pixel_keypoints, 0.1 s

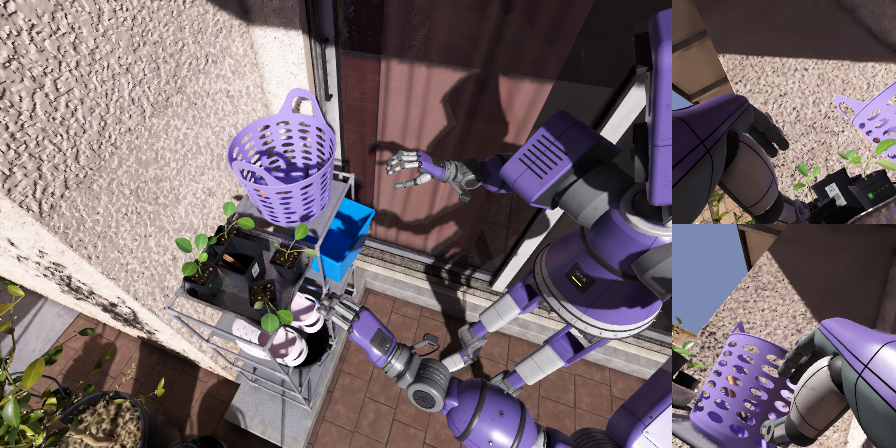R 168 -130 977, -90 31 31, -43 -54 -72, 49, tips 15 15 124, 21 79 126, 4 79 126, -13 80 121. L 0 178 710, -72 -16 68, 38 72 58, 58, tips 15 -10 124, 21 -83 126, 4 -84 125, -12 -84 122. Camera 1826, -5 -59 -80

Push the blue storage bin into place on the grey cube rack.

R599409504561444507553418501t500500500i500500500m500500500r500500500 L546661508506645510490611505t500500500i500500500m500501500r500500500
